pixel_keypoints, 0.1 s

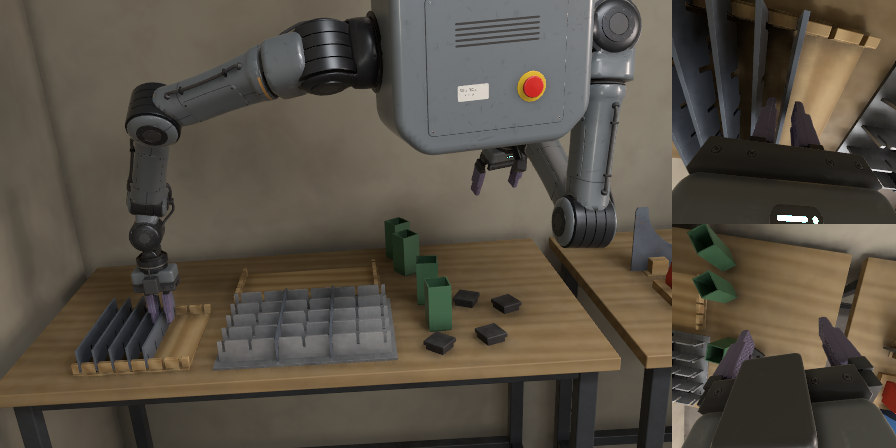R 391 -98 1610, -5 71 71, 94 -20 27, 94. L -403 214 1522, 8 94 34, 100 -7 -3, 24. Base. Camera 742, -8 -94 -34

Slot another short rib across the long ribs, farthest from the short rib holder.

R668382500 L319565500331634500323635500 B500500500
